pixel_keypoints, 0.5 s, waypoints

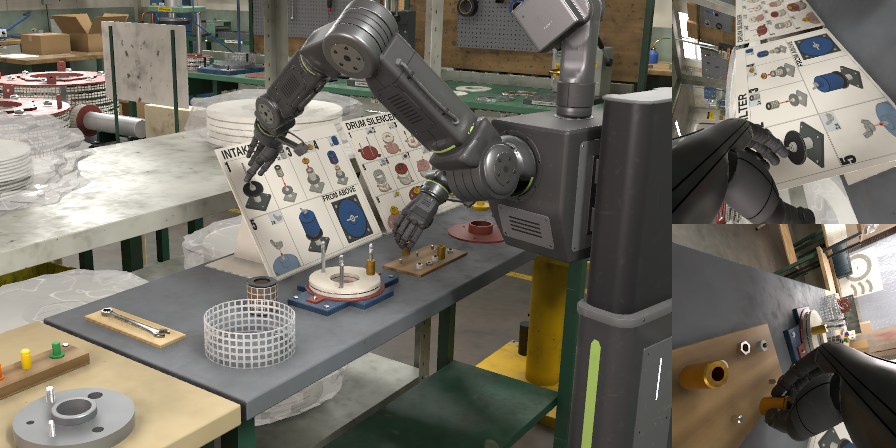R 161 47 1898, -41 82 40, -36 26 -90, 11, tips 13 27 104, 18 50 105, 3 51 105, -10 45 103, -24 47 92. L -164 -102 1721, -54 76 36, -25 27 -93, 56, tips 13 -5 104, 18 -74 106, 3 -74 105, -10 -74 102, -23 -76 92. Base. Camera 614, 1 -96 -28

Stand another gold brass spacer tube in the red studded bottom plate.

R572428458548497455546501459t501511497i499494498m500496499r500499500l500500500 L449352500411430498424417502t500500500i500499500m500500500r500500500l500500500 B500500500
